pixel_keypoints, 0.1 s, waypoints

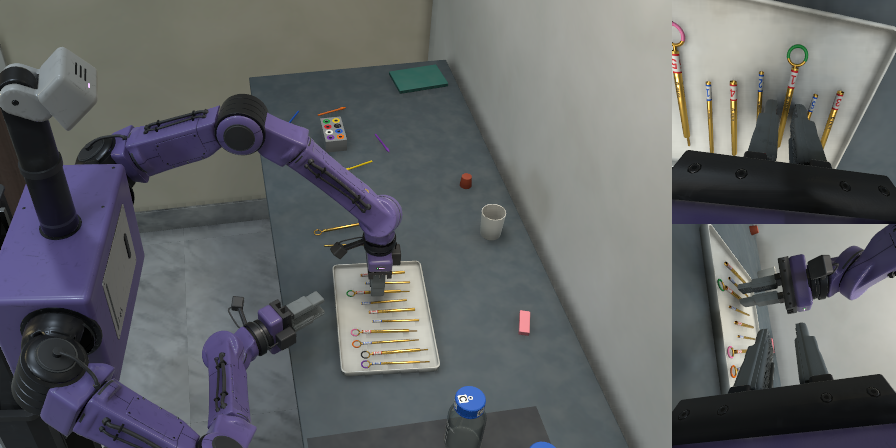R -41 164 1668, 81 -41 43, 0 -73 -69, 26. L 89 136 1801, 0 73 68, -5 -68 73, 17. Camera 1364, 0 -73 -69

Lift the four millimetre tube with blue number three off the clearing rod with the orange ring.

R429661499479630500479608500 L543552470540602472541622471
